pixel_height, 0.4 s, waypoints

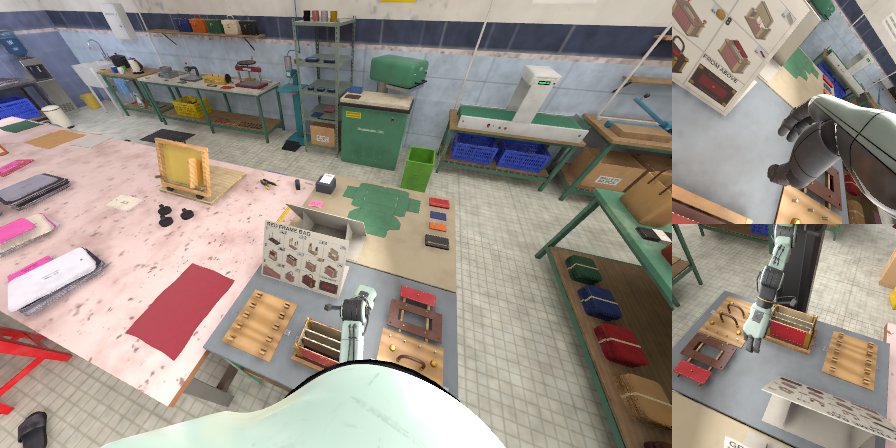R 103 891 394, 10 99 -3, 36 -1 93, 54, tips 19 20 149, 31 93 150, 8 93 150, -13 49 80. Base. Head 23 46. Camera 1011, 0 72 70, 100 0 0

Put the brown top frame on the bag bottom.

R395315073498499509501t500500500i500500500r500500499 B500500500
